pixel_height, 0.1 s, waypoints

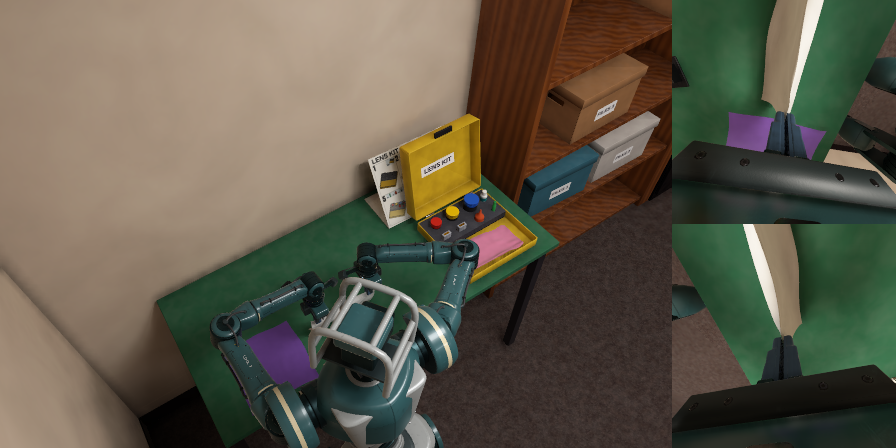R -1 1633 1060, 0 100 1, -48 -1 87, 2. L -175 1640 959, -1 100 0, 49 0 -87, 2. Base. Camera 1764, -5 77 64, 100 7 0

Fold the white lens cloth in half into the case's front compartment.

R368283181499499500499 L316312172500500500499 B500500500
